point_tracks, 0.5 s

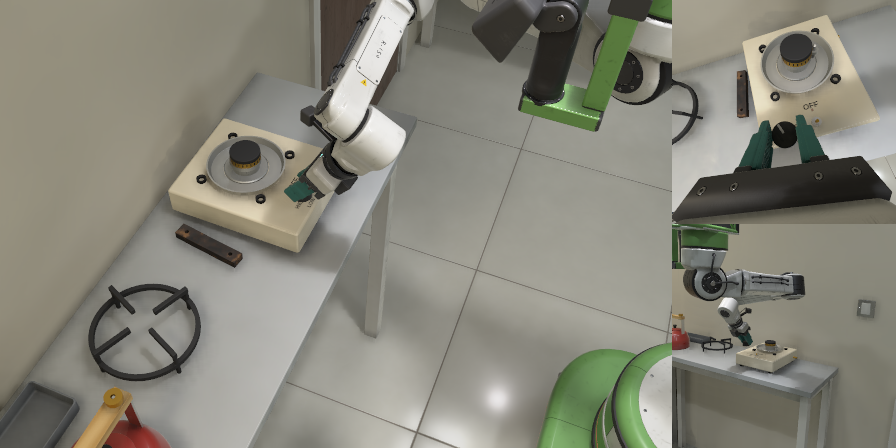R -62 -68 1314, -54 27 80, 49 -67 56, 34. Base. Camera 1109, 1 -64 -77
0: (336.7, 161.3, 1.218)
1: (291.2, 194.2, 1.299)
2: (307.2, 174.5, 1.329)
base: (0.000, 0.000, 0.000)

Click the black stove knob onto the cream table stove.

0: (334.2, 149.1, 1.241)
1: (302.3, 167.4, 1.345)
2: (311.0, 162.1, 1.353)
